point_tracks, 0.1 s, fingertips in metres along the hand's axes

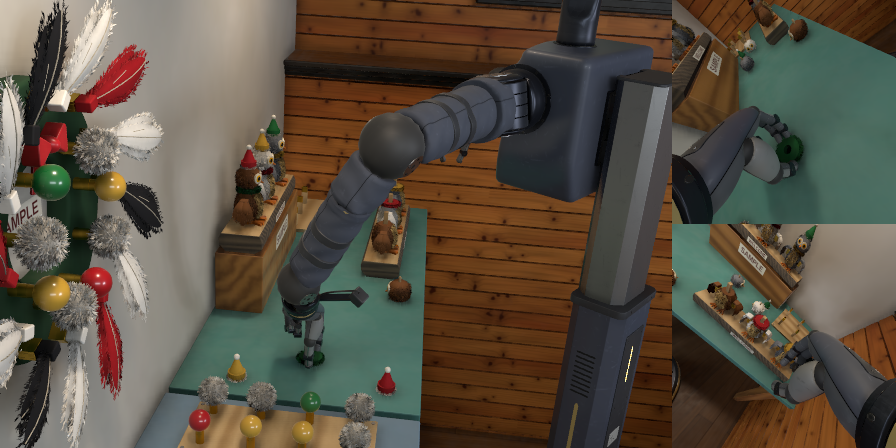R 294 -170 2009, -5 93 37, -100 -4 -5, 14, tips 14 26 125, 15 68 125, 6 43 74, -10 41 66, -21 39 59. L -47 242 1475, -5 93 37, -9 36 -93, 34, tips 15 -20 124, 24 -69 125, 7 -69 125, -9 -40 59, -21 -40 54. Base. Camera 775, 5 -93 -37
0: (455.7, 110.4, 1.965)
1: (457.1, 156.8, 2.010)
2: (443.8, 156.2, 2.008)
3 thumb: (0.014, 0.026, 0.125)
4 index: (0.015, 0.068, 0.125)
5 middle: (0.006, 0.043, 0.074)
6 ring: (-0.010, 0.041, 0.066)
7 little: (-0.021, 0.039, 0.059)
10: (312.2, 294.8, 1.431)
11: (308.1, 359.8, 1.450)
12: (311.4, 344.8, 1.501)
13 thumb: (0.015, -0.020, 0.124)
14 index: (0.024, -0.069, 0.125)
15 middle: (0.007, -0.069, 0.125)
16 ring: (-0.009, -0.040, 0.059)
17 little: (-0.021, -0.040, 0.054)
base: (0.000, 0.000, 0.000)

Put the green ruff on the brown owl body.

0: (455.6, 110.3, 1.965)
1: (457.1, 156.7, 2.010)
2: (443.7, 156.2, 2.008)
3 thumb: (0.015, 0.027, 0.125)
5 middle: (0.006, 0.043, 0.073)
10: (313.2, 286.0, 1.428)
11: (309.5, 349.1, 1.454)
12: (311.9, 338.5, 1.491)
13 thumb: (0.016, -0.031, 0.123)
14 index: (0.023, -0.062, 0.124)
15 middle: (0.006, -0.065, 0.124)
16 ring: (-0.010, -0.041, 0.057)
17 little: (-0.021, -0.040, 0.052)
